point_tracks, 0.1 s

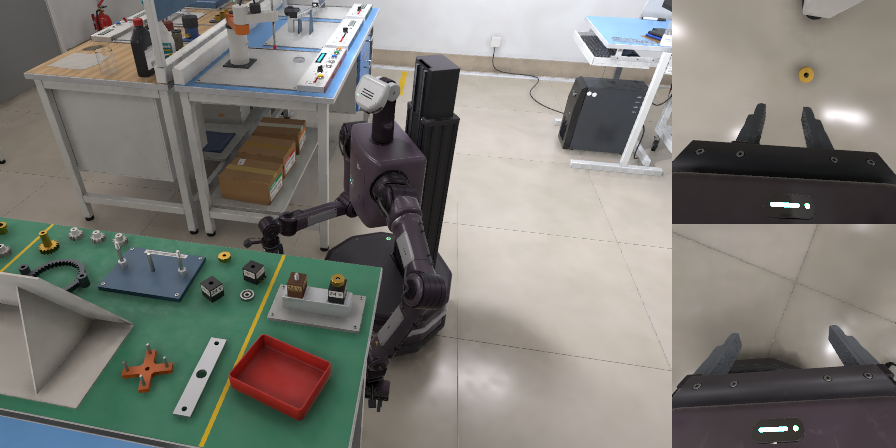R -248 180 1955, 0 80 59, -25 -58 78, 110. L 113 601 1631, -1 80 60, -99 -10 12, 44. Base. Camera 1560, 1 -80 -59
0: (269.9, 245.1, 1.884)
1: (274.7, 279.6, 1.904)
2: (269.7, 258.3, 2.005)
10: (371.2, 383.0, 1.560)
11: (359.7, 403.8, 1.635)
12: (379.1, 406.7, 1.627)
base: (0.000, 0.000, 0.000)

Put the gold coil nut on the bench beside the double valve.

0: (270.0, 245.1, 1.884)
1: (274.7, 279.7, 1.905)
2: (269.8, 258.3, 2.006)
10: (362.2, 392.0, 1.565)
11: (351.2, 412.5, 1.640)
12: (370.5, 415.4, 1.631)
